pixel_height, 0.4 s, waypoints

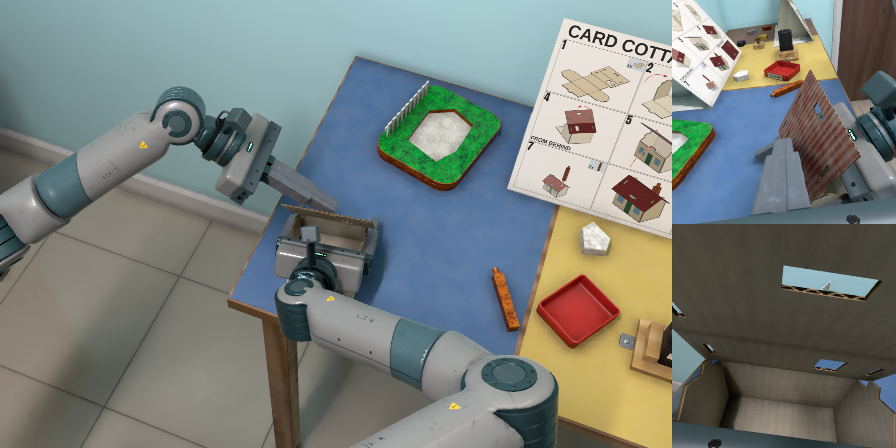R 31 1071 744, 20 42 89, 98 0 -22, 113. L 13 979 705, 83 51 -23, -27 1 -96, 0. Base. Camera 1094, 2 82 56, 100 -3 0

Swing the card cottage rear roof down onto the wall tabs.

R336218022500500500500 L325212107499494500500 B500500500
